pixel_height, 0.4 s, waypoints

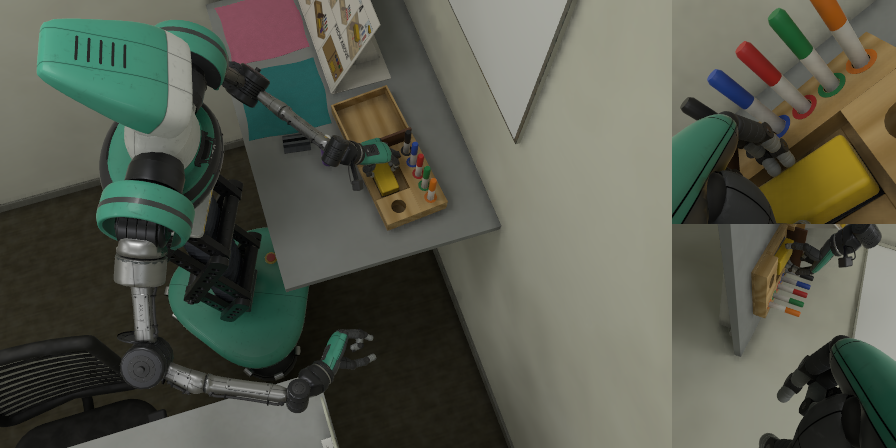R 14 1587 380, 90 42 12, -13 -1 99, 17, tips 15 24 124, 15 69 126, 6 44 74, -10 40 66, -21 39 59. L 61 1703 911, 12 99 9, -93 14 -35, 46, tips 15 -16 124, 24 -77 125, 6 -77 125, -10 -43 56, -22 -42 51. Base. Camera 1761, -4 92 40, 100 4 0

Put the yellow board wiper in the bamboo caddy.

R368346174499501501500t500500500i500500500m500499500r500500500l500499499 L381169050496500499485t502471493i498516497m500515496r500500500l501501501
